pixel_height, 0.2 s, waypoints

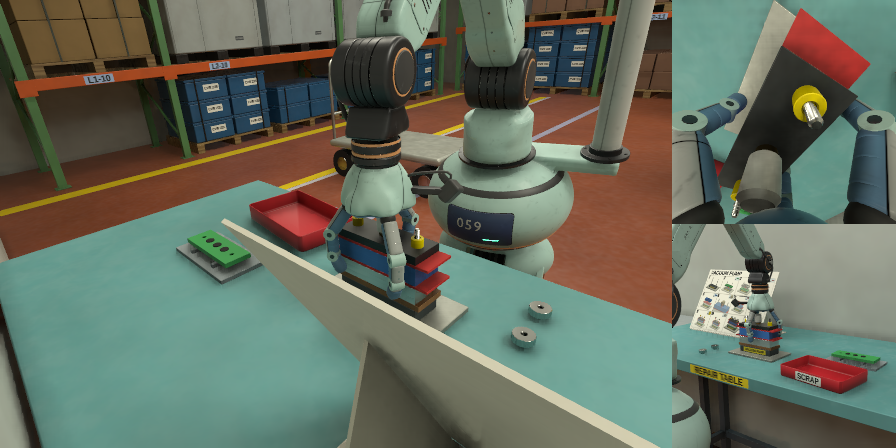R 39 291 479, 0 100 0, -73 0 -68, 93, tips 0 -54 146, 47 27 146, -47 27 147. Base. Camera 357, -3 42 91, 100 7 0

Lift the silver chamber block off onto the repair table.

R379269061500500500470t500513500i487493500m512493500 B500500500
